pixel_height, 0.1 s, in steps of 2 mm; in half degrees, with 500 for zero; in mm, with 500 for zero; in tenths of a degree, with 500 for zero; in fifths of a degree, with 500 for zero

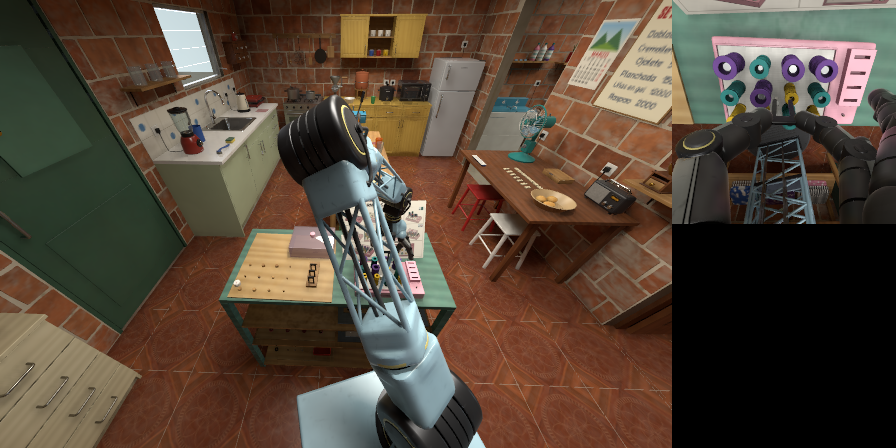R 215 701 646, 3 100 0, 100 -3 -5, 22, tips 0 -24 175, 30 95 175, 0 21 177, -30 95 176. Base. Head -15 41. Camera 1766, 0 65 76, 100 0 0

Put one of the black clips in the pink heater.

R399251535500500499485t500516494i500500500m500477491r500500500 B500500500
